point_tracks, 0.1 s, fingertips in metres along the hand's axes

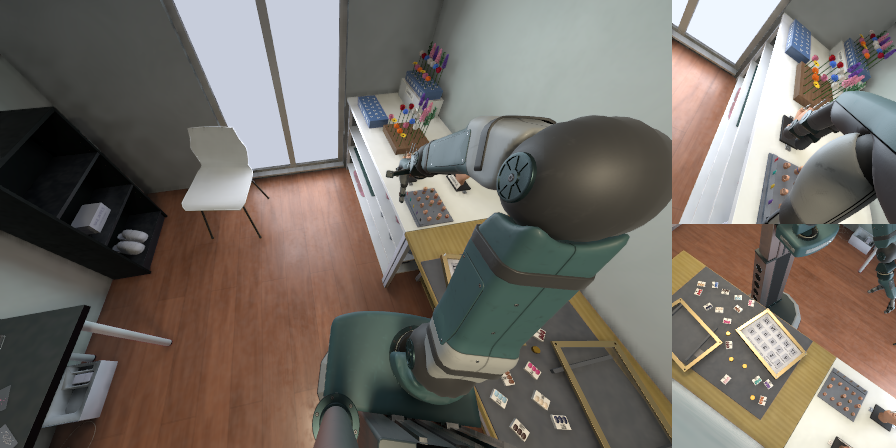R 218 -128 756, -1 56 83, 10 -82 56, 96, tips 15 -12 123, 21 106 124, 4 106 125. Base. Camera 967, 0 -56 -83
0: (409.7, 156.2, 0.657)
1: (400.7, 198.0, 0.724)
2: (398.7, 173.0, 0.789)
3 thumb: (0.015, -0.012, 0.123)
4 index: (0.021, 0.106, 0.124)
5 middle: (0.004, 0.106, 0.125)
base: (0.000, 0.000, 0.000)

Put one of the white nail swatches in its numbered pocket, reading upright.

0: (410.0, 156.2, 0.657)
1: (401.0, 198.0, 0.724)
2: (398.9, 173.0, 0.789)
base: (0.000, 0.000, -0.105)
